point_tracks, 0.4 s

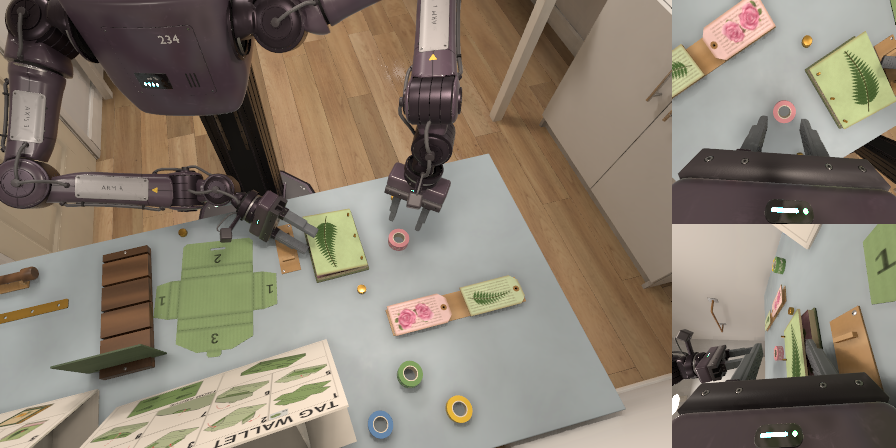R -63 34 876, 86 51 3, -34 53 78, 62. L 146 -10 854, -9 63 77, -92 -36 18, 46. Base. Camera 849, -4 -47 -88
0: (256.9, 210.2, 0.872)
1: (311.3, 228.7, 0.844)
2: (300.5, 248.0, 0.907)
10: (419.5, 177.1, 0.761)
11: (390.2, 212.6, 0.860)
12: (420.3, 223.9, 0.848)
base: (0.000, 0.000, 0.000)

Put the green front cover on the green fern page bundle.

0: (227.3, 209.3, 0.807)
1: (285.9, 231.0, 0.818)
2: (276.1, 245.7, 0.842)
10: (419.2, 177.1, 0.761)
11: (390.0, 212.6, 0.860)
12: (420.1, 224.0, 0.848)
